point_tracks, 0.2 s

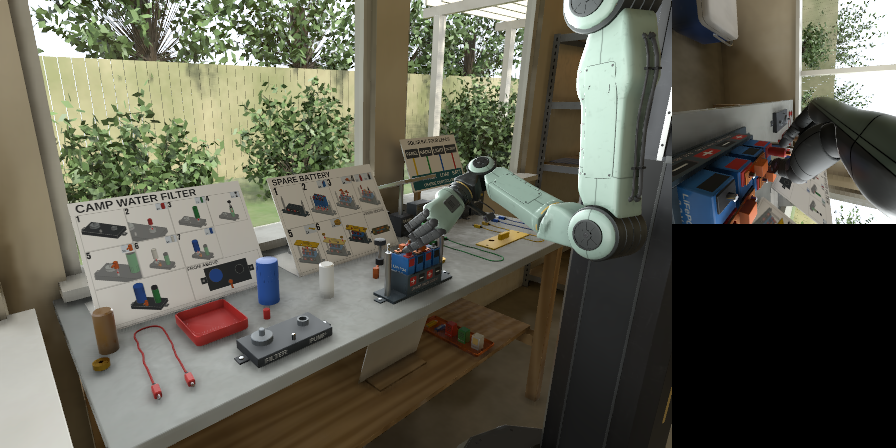R 187 53 1037, -69 60 41, -35 22 -91, 11, tips 20 35 149, 21 78 150, 8 52 86, -14 48 79. Base. Camera 481, -1 -96 -28
0: (447.9, 214.8, 0.988)
1: (410.8, 242.5, 1.051)
2: (408.5, 245.8, 1.023)
3: (0.020, 0.035, 0.149)
4: (0.021, 0.078, 0.150)
5: (0.008, 0.052, 0.086)
6: (-0.014, 0.048, 0.079)
base: (0.000, 0.000, 0.000)

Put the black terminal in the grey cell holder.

0: (448.3, 208.9, 0.984)
1: (411.0, 237.0, 1.048)
2: (408.7, 240.2, 1.019)
3: (0.020, 0.034, 0.149)
4: (0.020, 0.078, 0.150)
5: (0.008, 0.052, 0.089)
6: (-0.014, 0.048, 0.080)
